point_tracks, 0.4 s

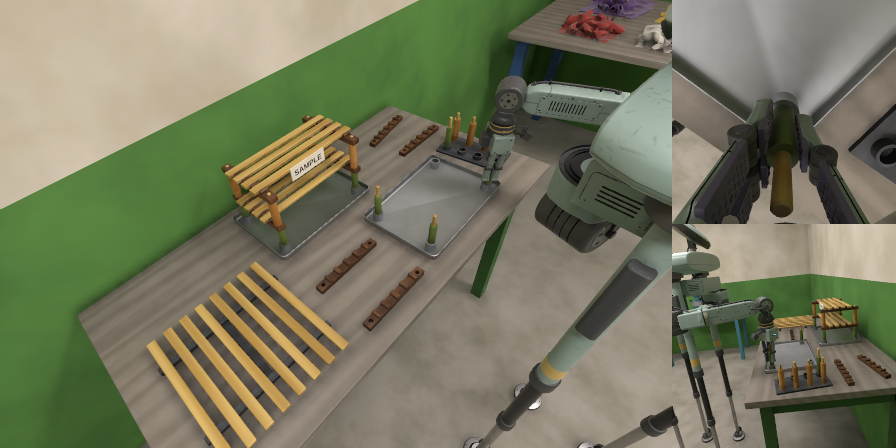R 454 -153 1081, 9 69 72, 4 -73 69, 17. Base. Camera 1552, -10 -68 -73
0: (497.6, 136.7, 0.995)
1: (489.8, 175.5, 1.069)
2: (486.8, 167.5, 1.094)
base: (0.000, 0.000, 0.000)

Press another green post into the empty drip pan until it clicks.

0: (497.7, 135.6, 0.993)
1: (490.6, 176.0, 1.062)
2: (486.4, 165.4, 1.097)
